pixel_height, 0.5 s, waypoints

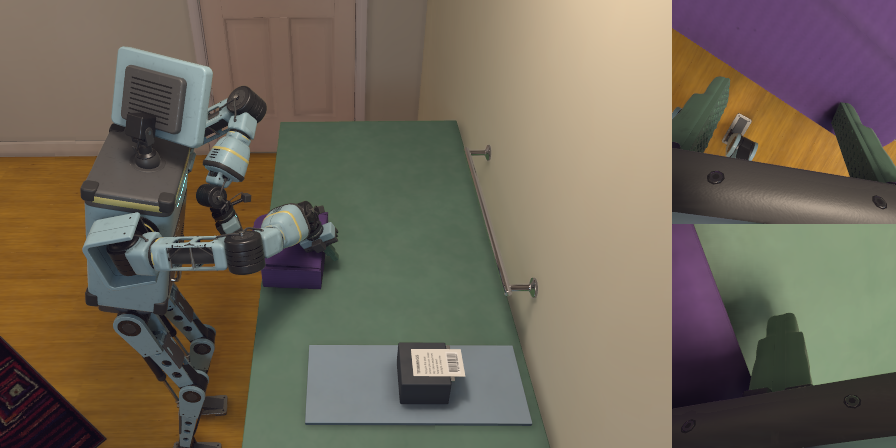R -16 1388 1515, 49 87 7, 87 -48 -6, 0. L -296 1359 1546, 41 91 1, 31 -13 -94, 80. Base. Camera 1435, -1 64 77, 100 1 0

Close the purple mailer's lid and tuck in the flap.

R333255048500500499500 L248247055490505497500 B500500500
